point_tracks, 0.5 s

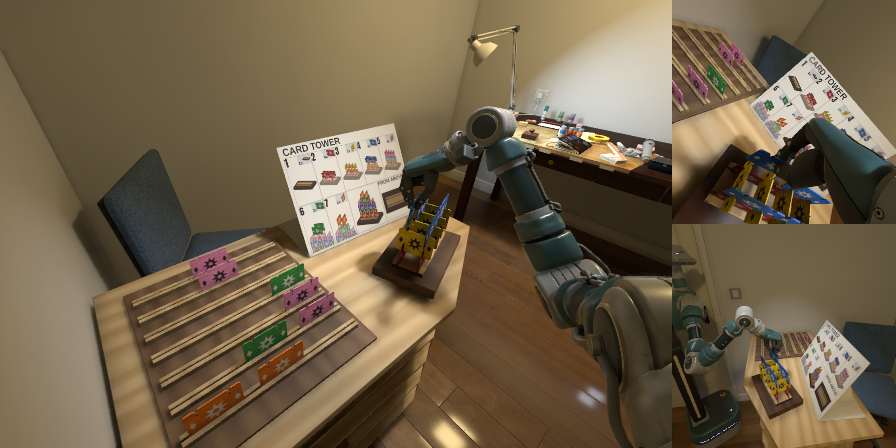R 180 -49 706, -5 81 58, -85 -34 40, 0, tips 14 38 125, 23 49 125, 7 51 125, -10 42 56, -22 42 51. Base. Camera 544, 2 -83 -56
0: (423.9, 153.0, 0.636)
1: (416.5, 203.1, 0.702)
2: (408.3, 200.4, 0.710)
3: (0.014, 0.038, 0.125)
4: (0.023, 0.049, 0.125)
5: (0.007, 0.051, 0.125)
6: (-0.010, 0.042, 0.056)
7: (-0.022, 0.042, 0.051)
base: (0.000, 0.000, 0.000)

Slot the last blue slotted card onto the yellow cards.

0: (423.3, 153.9, 0.637)
1: (416.3, 203.8, 0.704)
2: (408.1, 201.1, 0.712)
3: (0.017, 0.052, 0.120)
4: (0.022, 0.045, 0.122)
5: (0.006, 0.045, 0.122)
6: (-0.011, 0.042, 0.057)
7: (-0.021, 0.041, 0.052)
